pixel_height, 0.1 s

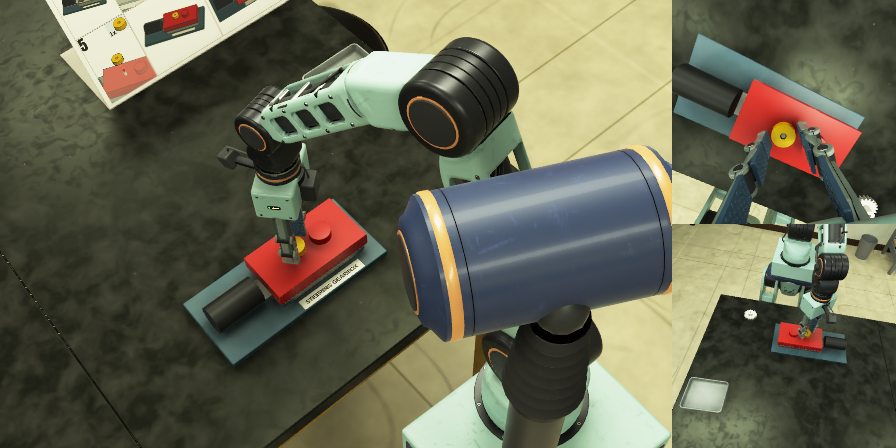R -167 1200 790, -1 100 0, 17 0 98, 39. Base. Camera 1295, -7 83 56, 100 9 0

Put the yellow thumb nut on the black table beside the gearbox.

R293239095500501500500 B500500500
